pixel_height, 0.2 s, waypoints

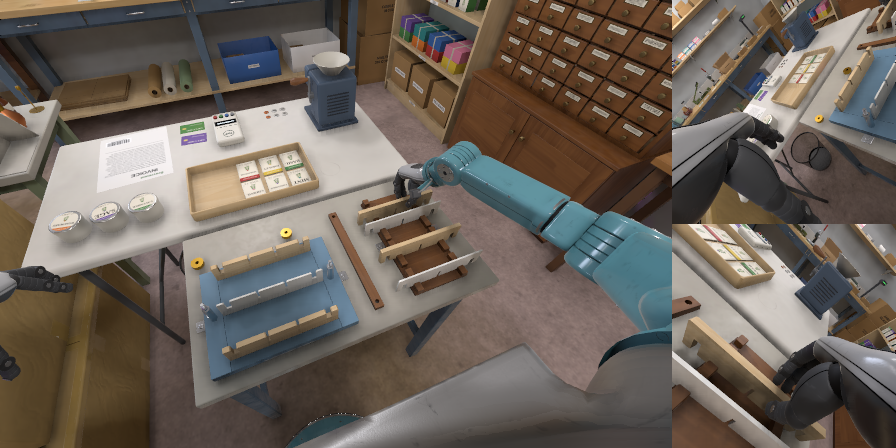R 186 565 533, 0 100 0, -37 0 93, 21, tips 15 29 124, 24 65 125, 7 65 125. L -418 404 138, -1 100 0, 3 0 -100, 96, tips 15 12 123, 21 -106 124, 4 -106 125. Base. Camera 622, 0 79 62, 100 0 0

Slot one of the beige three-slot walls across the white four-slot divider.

R403200046500500500501t500500500i500500500m500499500 B500500500
